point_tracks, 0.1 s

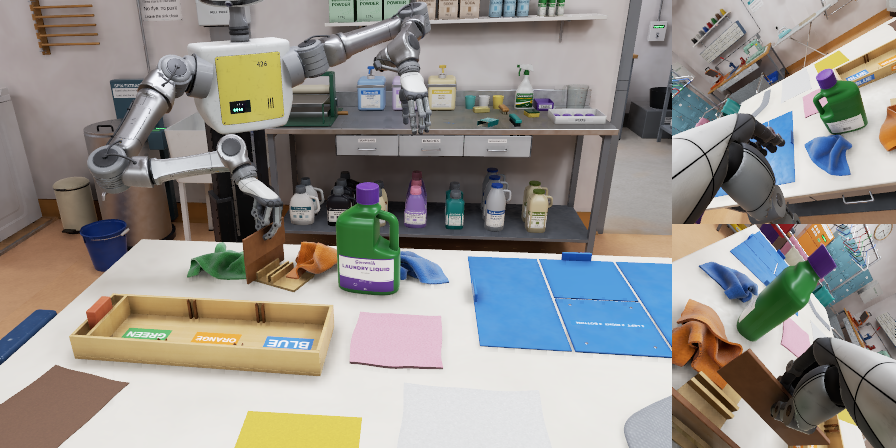R -185 25 1455, -8 98 17, 89 15 -44, 1, tips 17 40 134, 26 58 135, 7 57 135, -11 46 60. L 217 -290 1621, 4 92 39, -21 -38 90, 104, tips 9 10 133, 25 -112 135, 7 -113 135, -11 -113 131. Base. Camera 746, -4 -92 -40
0: (267.4, 187.3, 1.435)
1: (261.1, 232.0, 1.460)
2: (267.8, 233.3, 1.451)
3: (0.017, 0.040, 0.134)
4: (0.026, 0.058, 0.135)
5: (0.007, 0.057, 0.135)
6: (-0.011, 0.046, 0.060)
10: (410.0, 82.1, 1.573)
11: (402.5, 119.4, 1.676)
12: (416.5, 128.6, 1.565)
13: (0.009, 0.010, 0.133)
14: (0.025, -0.112, 0.135)
15: (0.007, -0.113, 0.135)
16: (-0.011, -0.113, 0.131)
base: (0.000, 0.000, 0.000)

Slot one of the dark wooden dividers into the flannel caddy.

0: (250.8, 193.4, 1.392)
1: (245.3, 239.6, 1.416)
2: (252.0, 240.7, 1.409)
3: (0.017, 0.053, 0.130)
4: (0.025, 0.053, 0.133)
5: (0.006, 0.049, 0.131)
6: (-0.011, 0.045, 0.061)
10: (409.6, 82.0, 1.573)
11: (402.2, 119.3, 1.676)
12: (416.2, 128.5, 1.564)
